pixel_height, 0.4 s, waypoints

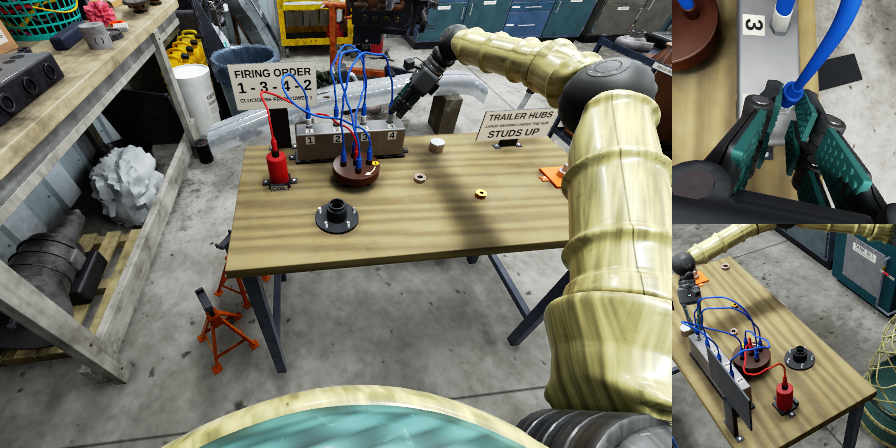R 200 460 964, -53 84 9, 16 -1 99, 15. Base. Camera 619, 0 72 70, 100 0 0

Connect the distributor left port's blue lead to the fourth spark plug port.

R396114138499499503485 B500500499
